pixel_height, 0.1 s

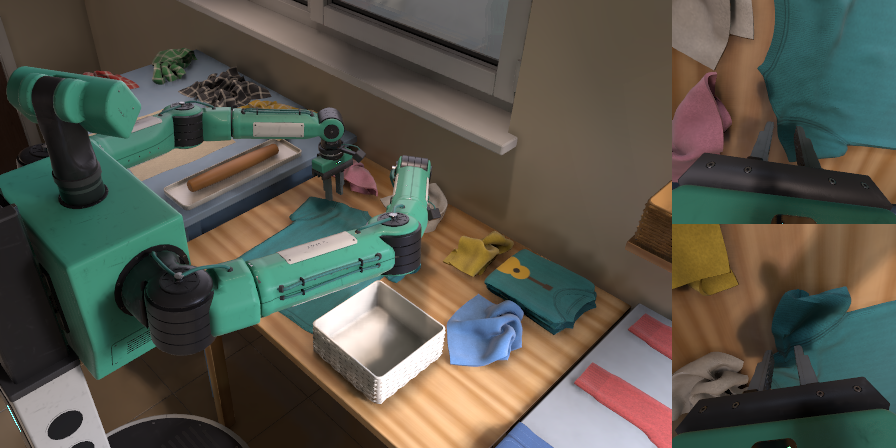R 169 1064 1285, -5 100 5, -72 0 -70, 30. L -6 1060 1474, 5 100 -6, -72 -1 -70, 30. Base. Camera 1114, 0 62 78, 100 0 0

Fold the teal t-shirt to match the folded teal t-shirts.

R403231072500486499500 L330185084501487501500 B500500500
